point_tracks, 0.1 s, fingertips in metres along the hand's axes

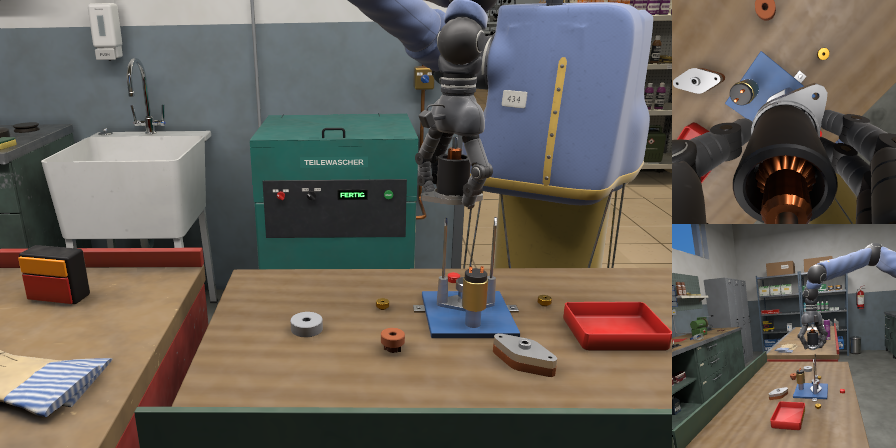R 214 -60 1112, 1 94 34, -54 -28 79, 60, tips 0 -41 176, 15 43 178, -15 39 178. Base. Camera 578, -2 -94 -34
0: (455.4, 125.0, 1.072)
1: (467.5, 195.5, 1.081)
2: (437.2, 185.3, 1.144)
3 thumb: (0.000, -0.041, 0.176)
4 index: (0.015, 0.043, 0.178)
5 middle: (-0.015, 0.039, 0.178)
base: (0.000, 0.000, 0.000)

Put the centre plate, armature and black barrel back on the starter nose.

0: (472.6, 130.8, 1.081)
1: (481.9, 199.6, 1.096)
2: (456.7, 191.2, 1.147)
3 thumb: (0.000, 0.003, 0.158)
4 index: (0.015, 0.007, 0.168)
5 middle: (-0.015, 0.003, 0.167)
